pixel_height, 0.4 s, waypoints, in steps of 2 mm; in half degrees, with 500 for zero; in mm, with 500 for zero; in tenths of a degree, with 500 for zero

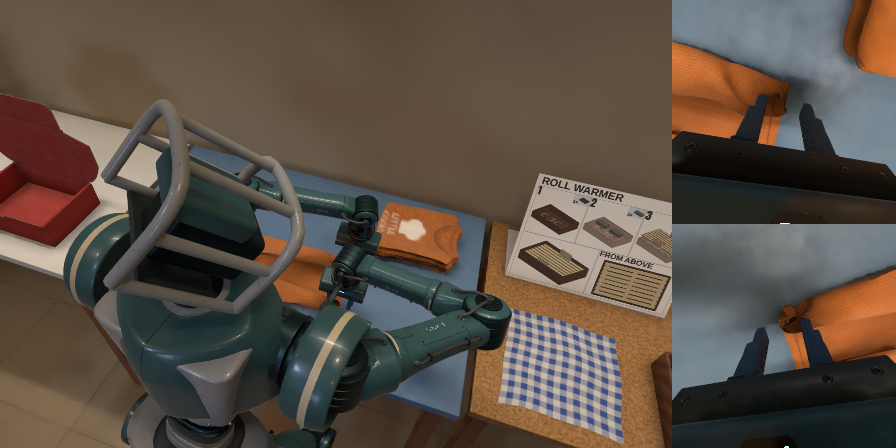R 49 966 636, -6 98 16, -96 -10 28, 40. L 86 962 771, -8 99 7, 95 10 -28, 40. Base. Camera 1808, 3 73 68, 100 -4 0

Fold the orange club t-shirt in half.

R337304411500500501500 L350263412500500500500 B500500500
